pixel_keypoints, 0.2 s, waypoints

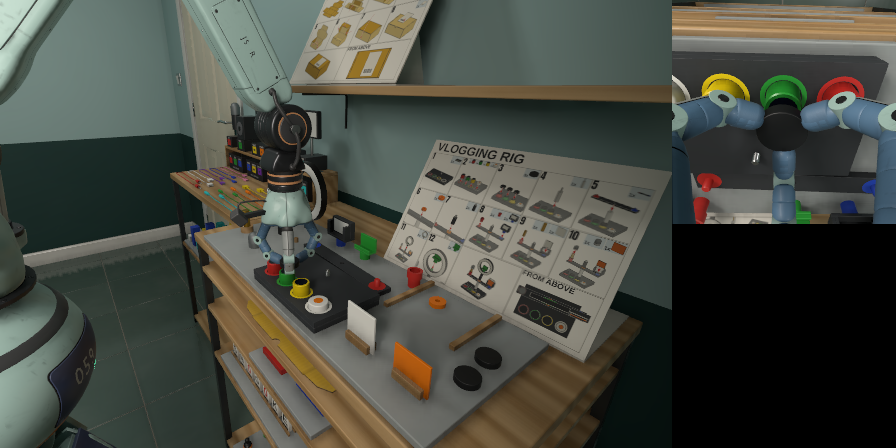R -87 77 671, 0 93 36, -14 -35 93, 30, tips 0 -24 132, 19 11 131, -20 12 132. Base. Camera 1195, 1 -94 -35

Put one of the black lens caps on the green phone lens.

R447471496450570506449556486t500515492i480489486m520489486 B500500500
